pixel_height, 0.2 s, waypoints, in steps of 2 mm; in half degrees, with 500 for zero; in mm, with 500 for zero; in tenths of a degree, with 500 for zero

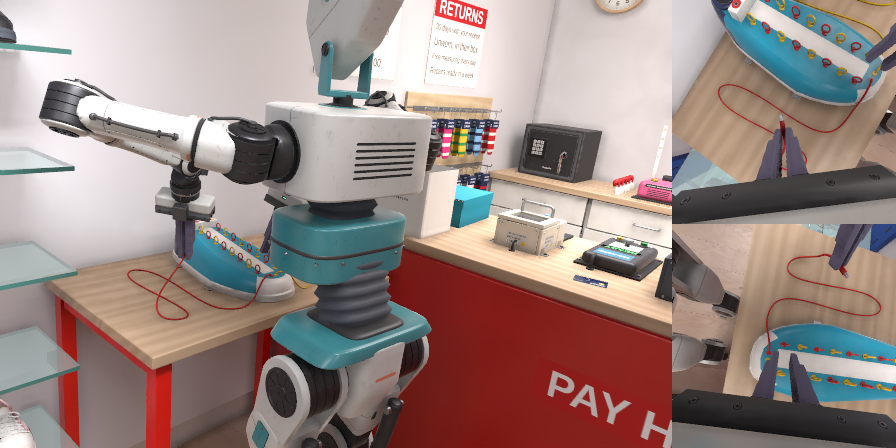R -134 473 1393, -29 95 -10, -74 -16 66, 20. L -329 463 1293, -6 95 30, 100 8 -6, 7. Base. Camera 1357, 3 26 96, 100 -10 0

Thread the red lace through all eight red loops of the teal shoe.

R268250442500500500500 L199253446501516502493
